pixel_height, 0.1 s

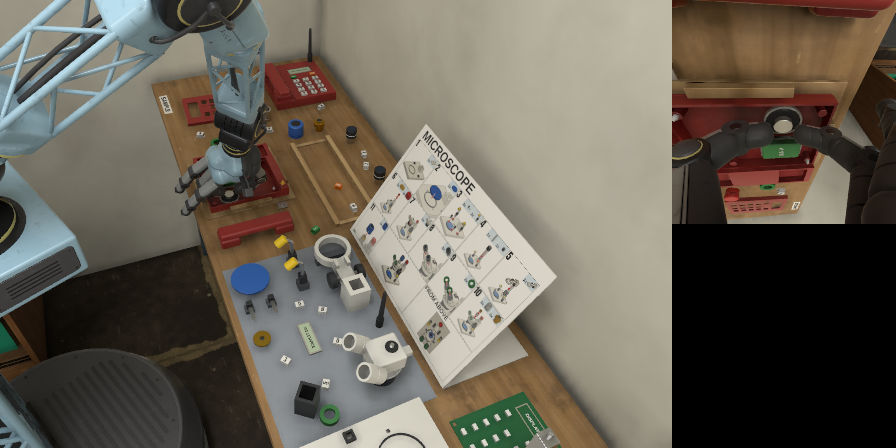R -207 904 952, -20 95 23, -92 -10 -39, 20, tips 0 -23 157, 30 106 170, 0 20 160, -30 107 169. Base. Camera 933, 4 72 69, 100 -5 0

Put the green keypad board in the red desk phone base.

R231186061498511498501t500500501i500512492m500500500r500512492 B500500500
